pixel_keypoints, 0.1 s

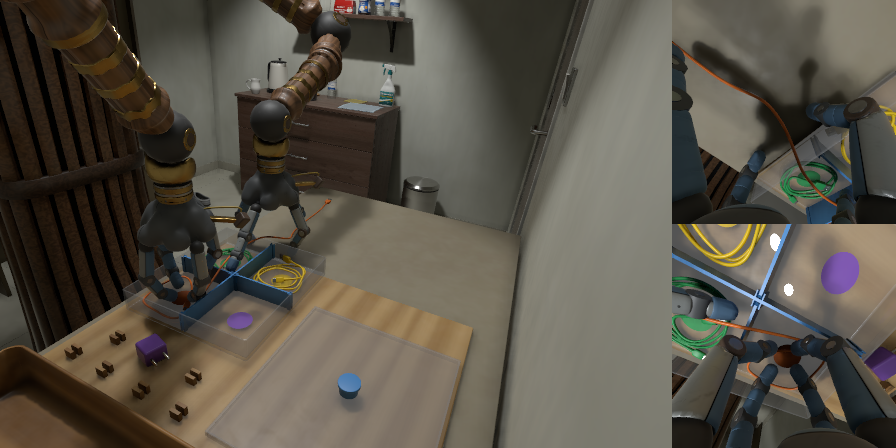R -281 116 730, -8 89 45, -67 29 -69, 33, tips 0 -26 179, 26 0 179, 0 26 179, -26 0 179. L -152 44 914, -7 89 44, 91 24 -34, 90, tips 0 55 179, 146 0 157, 0 -55 179, -145 0 159. Base. Camera 483, 7 -89 -45

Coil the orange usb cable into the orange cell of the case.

R343512505361588502338603507t500500500i500500500m500500500r500500500 L435456500456537499414517501t500500500i500500500m500500500r497500497 B500500500
